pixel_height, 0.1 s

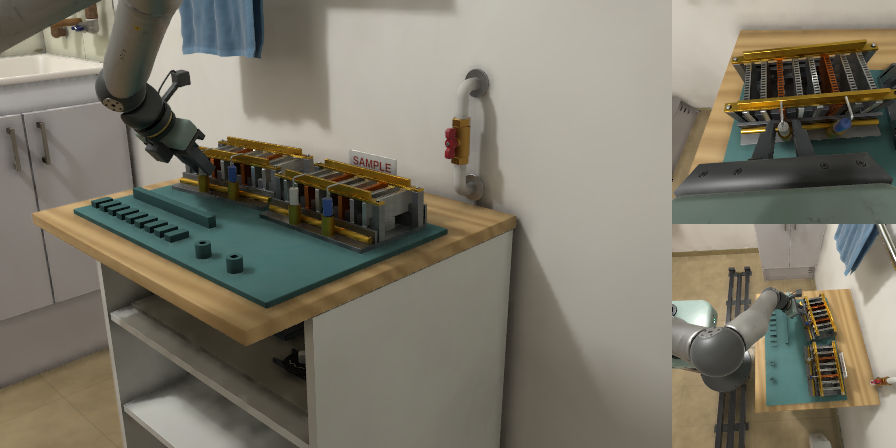R -251 336 1267, 41 73 55, 79 1 -61, 24. Base. Camera 400, -1 34 94, 100 2 0

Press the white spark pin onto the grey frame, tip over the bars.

R200165066500500500505 B500500500
